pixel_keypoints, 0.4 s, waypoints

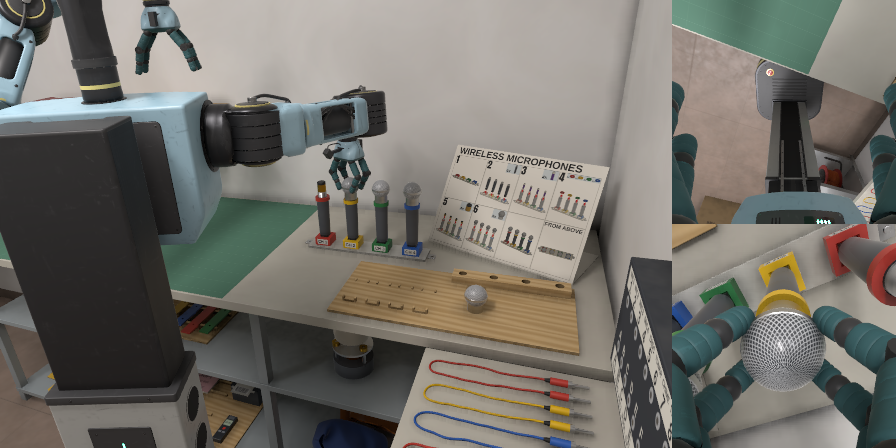R 40 -111 1390, 6 91 41, -72 -24 65, 32, tips 19 -24 130, 19 24 131, -19 23 130, -19 -24 130. L -406 -382 1181, 6 91 40, 100 -5 -5, 112, tips 19 66 131, 19 -66 131, -19 -66 131, -19 66 131. Base. Camera 1441, -6 -91 -40

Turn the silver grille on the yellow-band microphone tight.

R511380500521443498505438501t500495500i500505500m500505500r500495500 L323184500359262500306267500 B500500500
